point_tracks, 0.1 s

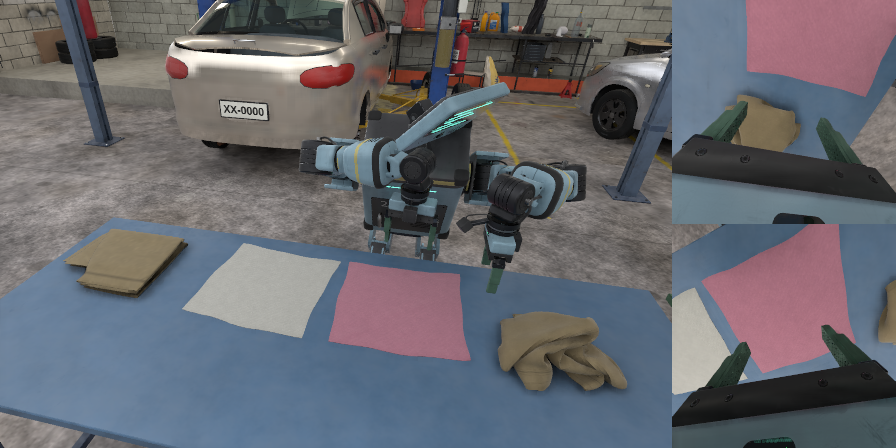R 187 43 1055, -2 86 51, 94 19 -28, 100. L 358 115 952, -2 86 52, 20 -50 84, 97. Base. Camera 1588, 2 -86 -51
0: (412.8, 198.2, 0.993)
1: (384.7, 234.9, 1.071)
2: (430.6, 244.1, 1.038)
10: (500.0, 228.8, 0.890)
11: (485.3, 257.9, 1.001)
12: (491.1, 288.3, 0.903)
base: (0.000, 0.000, 0.000)

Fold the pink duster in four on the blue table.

0: (402.4, 203.3, 0.977)
1: (376.9, 238.9, 1.061)
2: (419.0, 251.4, 1.015)
10: (495.3, 236.4, 0.884)
11: (481.2, 265.9, 0.992)
12: (486.3, 295.0, 0.900)
